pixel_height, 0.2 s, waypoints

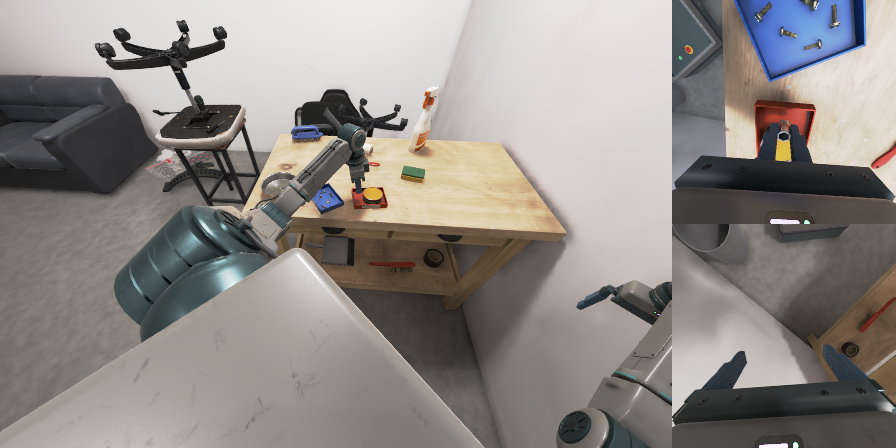R 667 567 170, 0 100 0, -64 0 76, 110. L 85 558 661, 17 98 1, -6 0 100, 16. Camera 623, 0 76 65, 100 0 0

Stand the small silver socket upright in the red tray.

R612323056500500500500 L357192042500499500484
